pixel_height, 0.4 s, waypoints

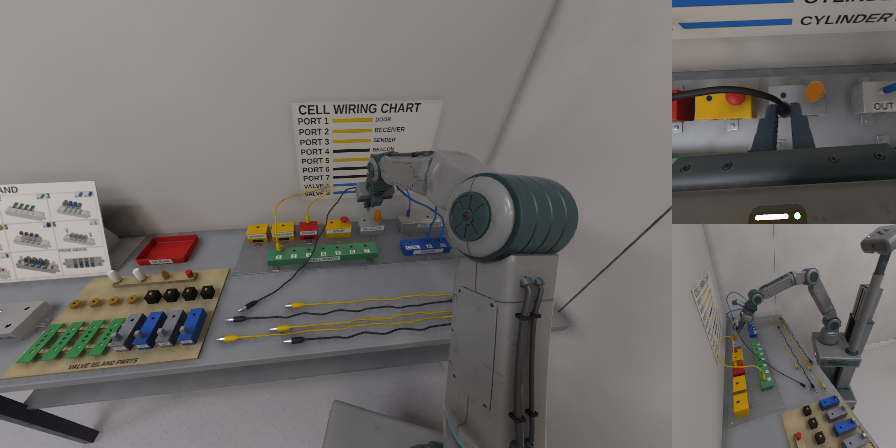R 116 421 668, -4 84 54, 99 -4 14, 13. Base. Head 14 37. Camera 578, 0 61 80, 100 0 0

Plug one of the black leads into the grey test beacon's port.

R365210107506505506487 B500500500 E500500
